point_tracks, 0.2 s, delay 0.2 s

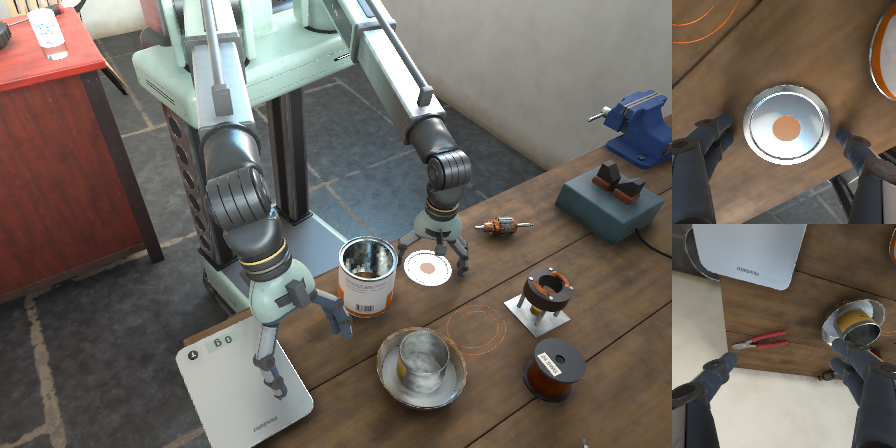R -34 178 653, 31 84 44, 65 -52 55, 103, tips 0 -61 146, 12 60 146, -12 59 147. L 196 82 1009, 0 72 70, -99 -10 10, 114, tips 0 67 145, 12 -65 146, -12 -65 146. Camera 776, 1 -72 -70
0: (277.7, 284.7, 0.601)
1: (277.3, 387.1, 0.619)
2: (339.4, 325.6, 0.687)
3: (0.000, -0.061, 0.146)
4: (0.012, 0.060, 0.146)
5: (-0.012, 0.059, 0.147)
10: (437.4, 220.9, 0.925)
11: (396.5, 259.0, 1.016)
12: (461.5, 265.7, 1.003)
13: (0.000, 0.067, 0.145)
14: (0.012, -0.065, 0.146)
15: (-0.012, -0.065, 0.146)

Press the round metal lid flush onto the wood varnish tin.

0: (277.8, 285.5, 0.600)
1: (277.3, 387.9, 0.619)
2: (339.5, 326.3, 0.687)
4: (0.012, 0.059, 0.146)
5: (-0.012, 0.060, 0.146)
10: (436.4, 220.3, 0.925)
11: (402.6, 259.2, 1.014)
12: (454.9, 264.2, 1.003)
13: (0.000, 0.054, 0.145)
14: (0.012, -0.051, 0.146)
15: (-0.012, -0.051, 0.146)
